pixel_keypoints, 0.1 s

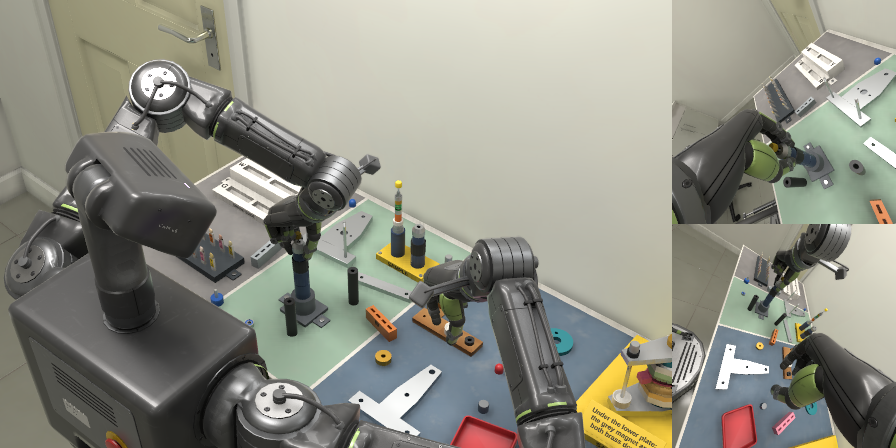R 155 147 1281, 4 78 62, -39 -56 73, 15, tips 15 25 125, 15 68 126, 6 43 74, -10 40 66, -21 39 60. L -61 42 1519, 3 78 62, 72 41 -56, 14, tips 15 -31 124, 25 -57 126, 6 -62 126, -10 -43 56, -22 -42 51. Base. Camera 1926, -3 -78 -62

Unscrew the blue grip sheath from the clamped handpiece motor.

R609558499612665498599638500t500501500i500500500m500500499l500500500 L459452498469546495458527501t498505500i500496500m500496500r500500500l500500500 B500500500
